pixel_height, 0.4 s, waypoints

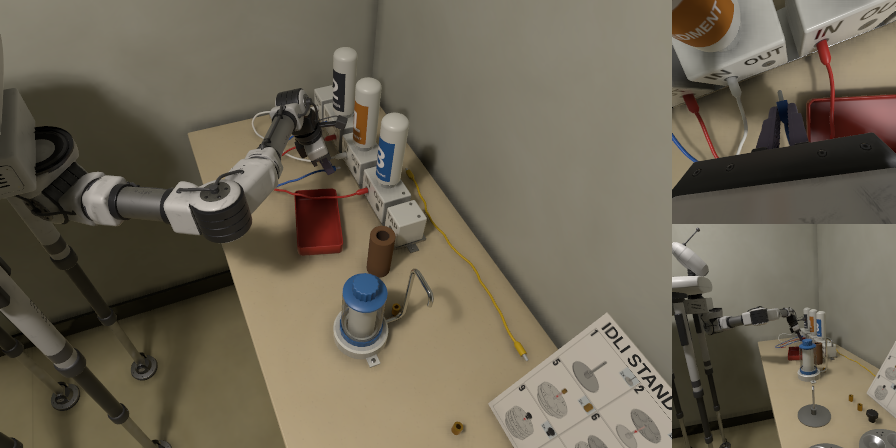R -5 891 936, 36 93 8, 25 -1 -97, 12. Base. Camera 968, 1 77 64, 100 -2 0

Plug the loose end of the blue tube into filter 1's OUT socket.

R338171046500486500488
